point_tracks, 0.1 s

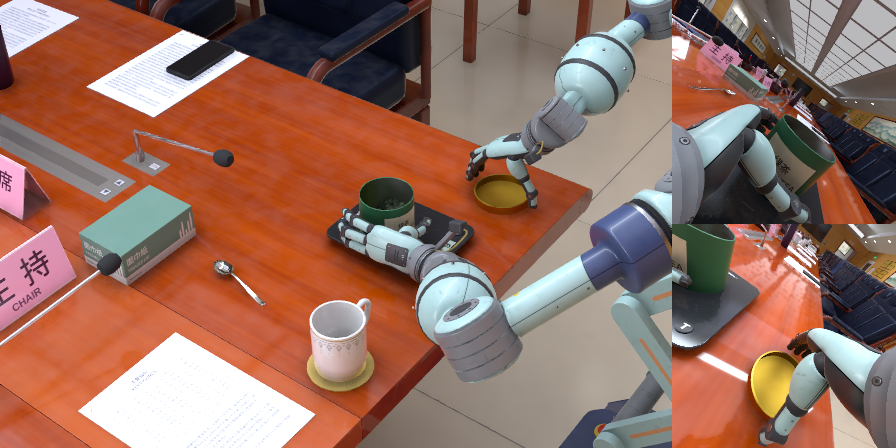R 304 -62 2057, 4 77 63, -74 -40 54, 96, tips 15 -21 117, 21 115 119, 4 116 120, -13 115 117. L 87 -10 1950, 0 -41 91, 100 8 4, 96, tips 15 24 116, 21 -118 117, 4 -118 118, -13 -118 114. Camera 2041, -5 -78 -63
0: (503.8, 135.6, 1.981)
1: (526.7, 201.7, 2.026)
2: (475.2, 177.2, 2.089)
3: (0.015, -0.021, 0.117)
4: (0.021, 0.115, 0.119)
5: (0.004, 0.116, 0.120)
6: (-0.013, 0.115, 0.117)
10: (388.2, 246.8, 1.840)
11: (418.1, 219.7, 1.952)
12: (351.8, 214.3, 1.947)
13: (0.015, 0.024, 0.116)
14: (0.021, -0.118, 0.117)
15: (0.004, -0.118, 0.118)
16: (-0.013, -0.118, 0.114)

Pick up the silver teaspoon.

0: (504.0, 131.1, 1.976)
1: (526.9, 197.4, 2.021)
2: (475.2, 173.0, 2.084)
3: (0.015, -0.022, 0.118)
4: (0.021, 0.116, 0.119)
10: (388.1, 248.3, 1.833)
11: (418.1, 221.0, 1.944)
12: (351.6, 215.6, 1.939)
13: (0.015, 0.027, 0.115)
14: (0.021, -0.119, 0.116)
15: (0.004, -0.120, 0.117)
16: (-0.013, -0.120, 0.113)
